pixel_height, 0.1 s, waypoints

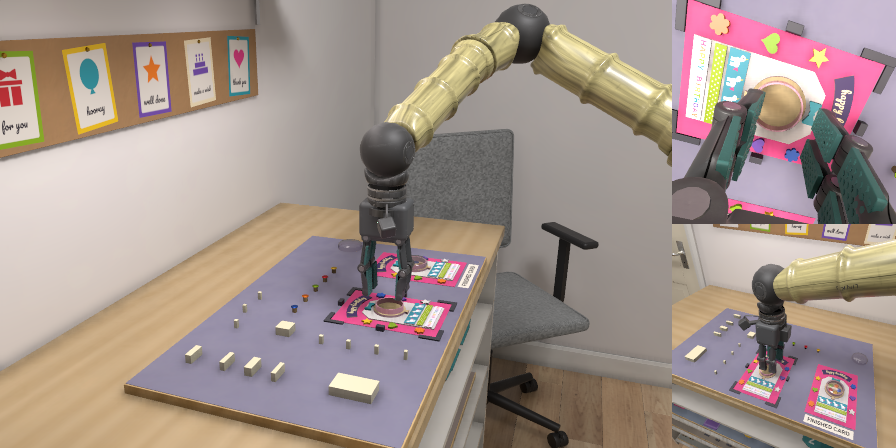R 81 433 983, 1 100 0, -93 1 36, 44. Camera 498, 0 31 95, 100 1 0

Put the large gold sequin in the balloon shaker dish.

R373268075500501501490
